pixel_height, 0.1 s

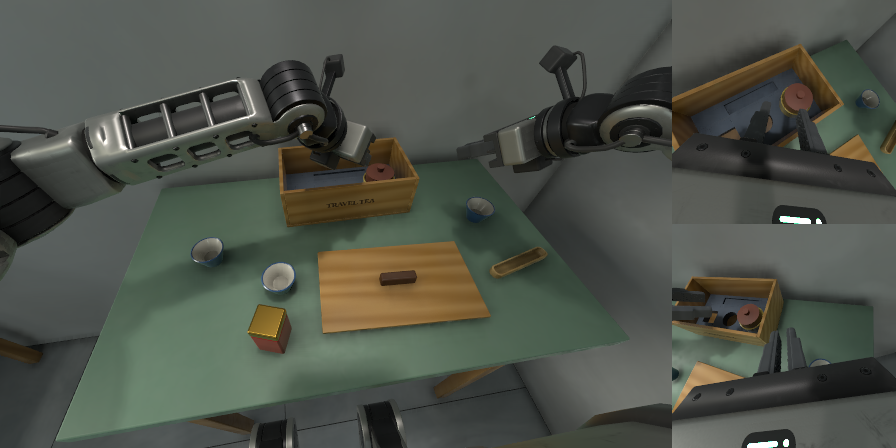R 227 258 394, -39 64 66, 86 0 51, 10. L 33 281 415, 38 72 58, 84 -1 -55, 37. Base. Head -9 49. Camera 417, 0 75 66, 100 0 0

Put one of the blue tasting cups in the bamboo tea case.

R468149159500500500501 L326163134490496505508 B500500500
